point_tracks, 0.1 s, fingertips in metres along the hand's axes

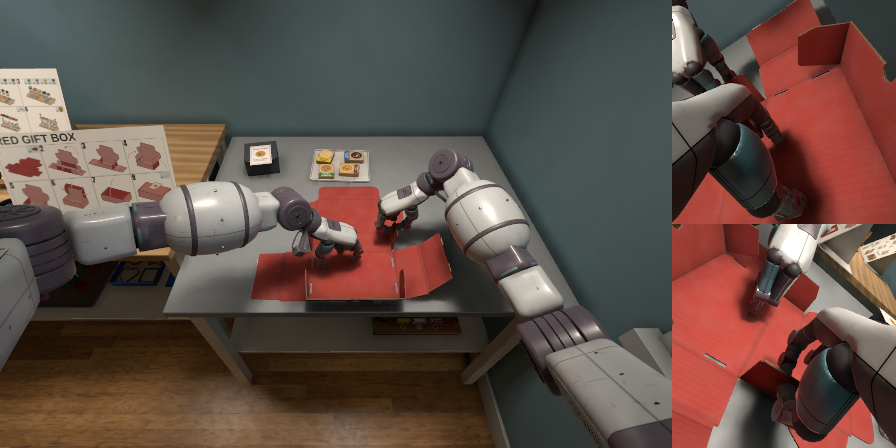R 168 13 932, 0 62 79, -100 -1 0, 0, tips 25 45 133, 32 65 136, 9 54 86. L 10 103 882, 0 66 75, -96 20 -17, 47, tips 22 -11 153, 22 -102 155, 9 -54 92. Base. Head 0 48. Camera 747, 0 -67 -74
0: (397.6, 200.5, 0.838)
1: (394.5, 227.5, 0.932)
2: (387.8, 227.4, 0.932)
3 thumb: (0.025, 0.045, 0.133)
4 index: (0.032, 0.065, 0.136)
5 middle: (0.009, 0.054, 0.086)
10: (338.9, 232.3, 0.792)
11: (327.3, 262.1, 0.876)
12: (349.8, 256.9, 0.888)
13 thumb: (0.022, -0.011, 0.153)
14 index: (0.022, -0.102, 0.155)
15 middle: (0.009, -0.054, 0.092)
base: (0.000, 0.000, 0.000)
head: (-0.001, 0.839)

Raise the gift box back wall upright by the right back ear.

0: (398.0, 200.8, 0.840)
1: (395.0, 227.7, 0.935)
2: (388.4, 227.7, 0.935)
3 thumb: (0.026, 0.057, 0.128)
4 index: (0.030, 0.053, 0.128)
5 middle: (0.009, 0.054, 0.082)
10: (338.2, 236.4, 0.802)
11: (326.7, 265.4, 0.886)
12: (348.9, 260.3, 0.898)
13 thumb: (0.022, -0.012, 0.154)
14 index: (0.021, -0.103, 0.154)
